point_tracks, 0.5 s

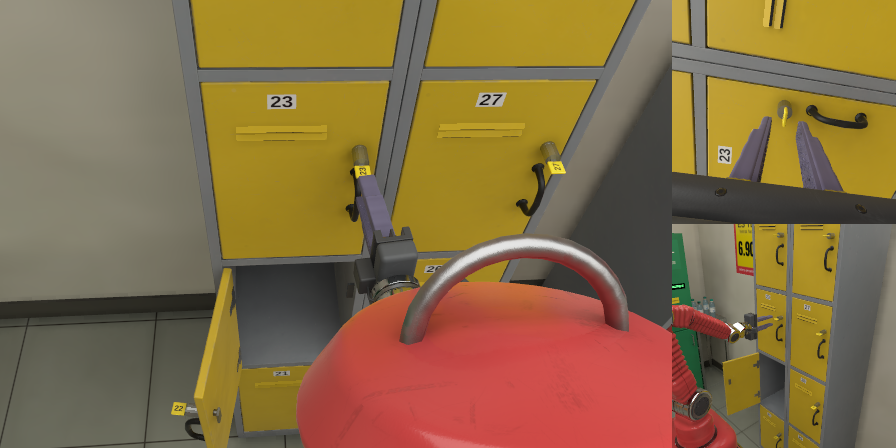R 44 -43 924, -19 -76 62, -4 64 77, 32. Camera 1410, 7 -62 -78
0: (385.5, 259.3, 0.849)
1: (367.1, 180.5, 0.904)
2: (364.3, 205.1, 0.944)

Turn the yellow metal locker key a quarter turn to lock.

0: (373.2, 236.0, 0.877)
1: (363.7, 161.6, 0.935)
2: (360.8, 181.2, 0.968)
